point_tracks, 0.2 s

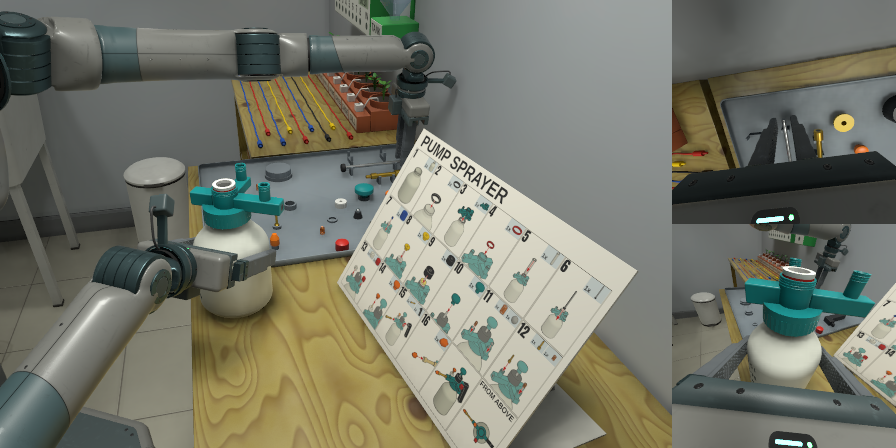R -166 43 905, 28 -8 96, 95 16 -26, 117. L 161 -162 1358, -3 79 62, 23 61 -76, 24. Base. Camera 593, 0 -86 -51
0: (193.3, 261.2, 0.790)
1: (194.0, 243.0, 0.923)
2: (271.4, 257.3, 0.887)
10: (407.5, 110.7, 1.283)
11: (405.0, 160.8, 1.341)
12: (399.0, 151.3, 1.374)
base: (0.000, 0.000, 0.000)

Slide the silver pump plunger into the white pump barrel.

0: (193.2, 261.1, 0.790)
1: (196.6, 243.4, 0.922)
2: (268.4, 256.8, 0.889)
10: (407.1, 114.1, 1.288)
11: (404.6, 163.8, 1.345)
12: (398.7, 154.3, 1.379)
